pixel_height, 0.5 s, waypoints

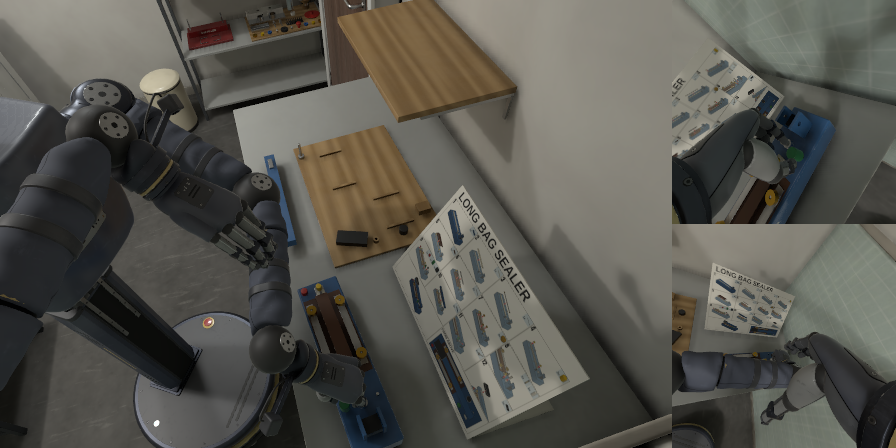R -192 493 347, 0 100 0, 95 0 -30, 96, tips 15 -12 123, 21 106 124, 4 106 125, -13 107 122, -28 104 102. L -48 813 189, 0 100 0, -99 0 17, 15, tips 15 -26 124, 15 -67 126, 7 -45 67, -10 -40 59, -22 -40 53. Camera 931, -6 80 60, 100 8 0

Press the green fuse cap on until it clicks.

R234238439500502500500 L344400119501500500492t500495500i500507499m499502506r500500507l501501507
